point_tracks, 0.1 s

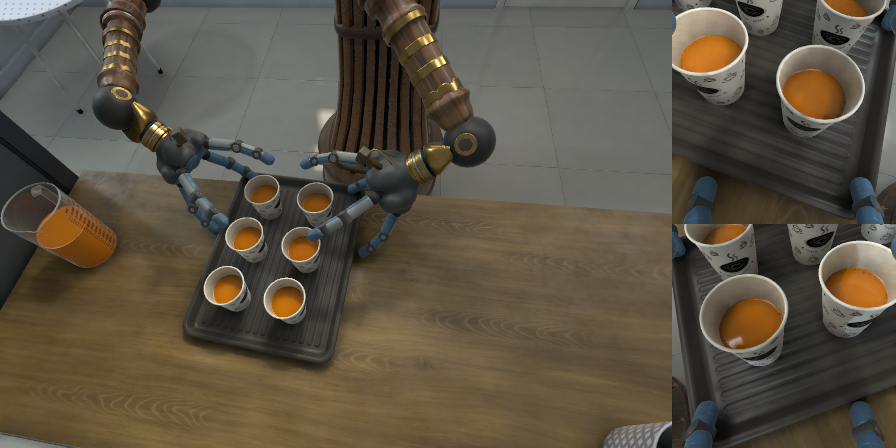R -211 -62 777, 77 58 26, -63 65 42, 195, tips 0 -110 179, 109 0 179, 0 110 179, -109 0 179. L 3 -32 742, -76 36 53, -54 -81 -22, 195, tips 0 110 179, 110 0 179, 1 -110 179, -110 0 179. Camera 717, -8 -48 -87
0: (188.7, 159.4, 0.745)
1: (265.0, 158.3, 0.731)
2: (213.0, 226.3, 0.823)
3: (0.000, -0.110, 0.179)
4: (0.109, 0.000, 0.179)
5: (0.000, 0.110, 0.179)
6: (-0.109, 0.000, 0.179)
10: (385.4, 182.9, 0.678)
11: (307.5, 163.2, 0.718)
12: (363.9, 249.0, 0.766)
13: (0.000, 0.110, 0.179)
14: (0.110, 0.000, 0.179)
15: (0.001, -0.110, 0.179)
16: (-0.110, 0.000, 0.179)

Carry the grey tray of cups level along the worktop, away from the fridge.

0: (192.9, 160.1, 0.744)
1: (269.2, 158.7, 0.730)
2: (217.1, 226.9, 0.822)
5: (-0.001, 0.111, 0.178)
10: (379.8, 182.5, 0.680)
11: (302.4, 162.2, 0.719)
12: (358.4, 248.1, 0.768)
15: (-0.002, -0.112, 0.178)
